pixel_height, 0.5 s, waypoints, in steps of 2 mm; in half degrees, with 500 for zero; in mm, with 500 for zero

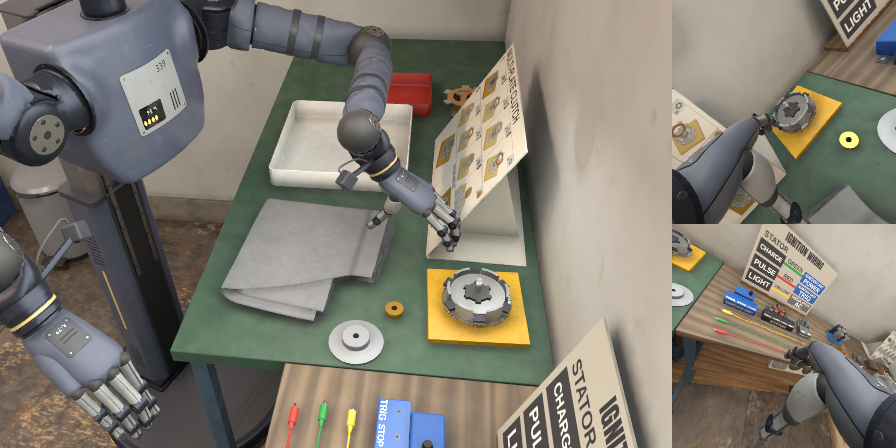R -299 653 443, 0 100 0, 87 0 -49, 96, tips 15 -12 123, 21 106 124, 4 106 125, -13 107 122, -28 104 102. L 108 757 832, 0 100 1, -92 0 40, 96, tips 15 29 113, 22 -122 114, 4 -123 115, -13 -123 111, -29 -119 90. Camera 1705, -2 65 76, 100 4 0

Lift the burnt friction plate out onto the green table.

R114393526500500500500 L479271474499524500500t499499501m500500500r500500500l500499499
